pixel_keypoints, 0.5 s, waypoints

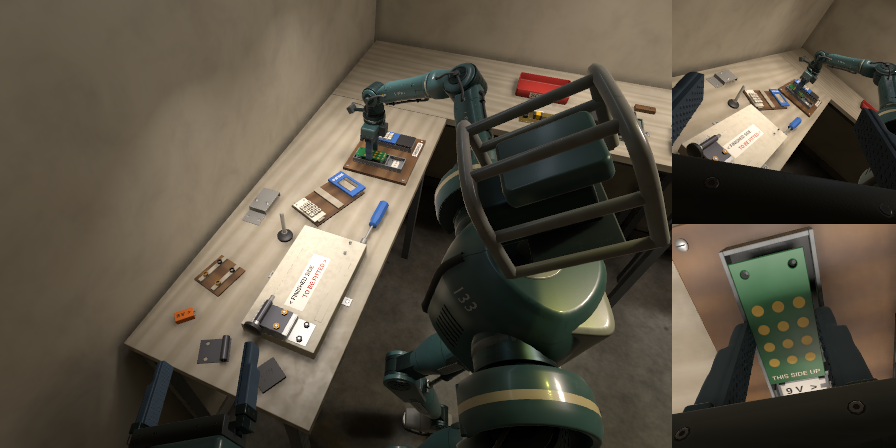R 120 -244 1366, 2 68 73, 40 -68 62, 45. L -155 167 486, -2 -69 73, 94 -27 -23, 110. Base. Camera 894, -1 -68 -74

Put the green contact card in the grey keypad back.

R536347504532400507537386502 L344869500 B500500500
